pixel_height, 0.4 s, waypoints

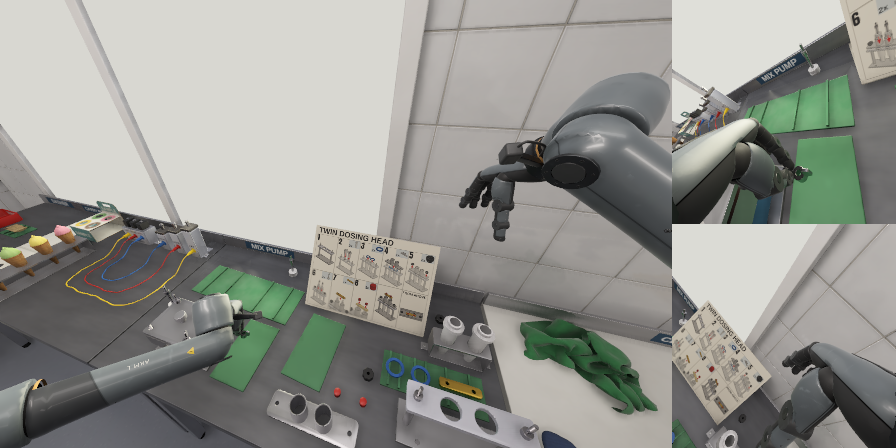R 293 233 381, 0 100 0, 4 0 100, 96, tips 17 -13 122, 29 106 123, 6 107 125, -18 107 121. L -290 626 383, -4 99 -10, 31 -8 -95, 0, tips 16 -40 123, 24 -54 124, 6 -44 67, -13 -41 60. Base. Camera 715, 0 55 84, 100 0 0

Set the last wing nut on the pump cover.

R482216482 L217311167500517500500t502491497i500509496m500500496r500499498 B500500500
